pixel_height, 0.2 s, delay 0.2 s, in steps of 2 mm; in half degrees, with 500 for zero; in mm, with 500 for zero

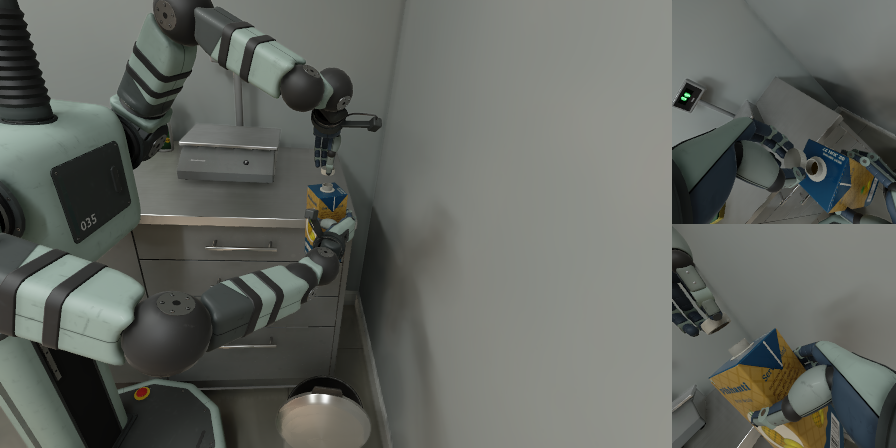R 18 388 706, -43 8 90, 90 -1 43, 66, tips 12 -2 105, 17 76 106, 3 77 105, -11 77 102. L 8 277 723, -1 100 0, 7 0 -100, 24, tips 13 -19 105, 18 -56 105, 3 -56 105, -11 -50 103. Camera 1395, 5 50 86, 100 -9 0

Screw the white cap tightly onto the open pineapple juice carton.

R328212504500500500485t503536498i500478499m501489499r501494500 L328174551499498500486t501495499i500504499m500501500r500500500
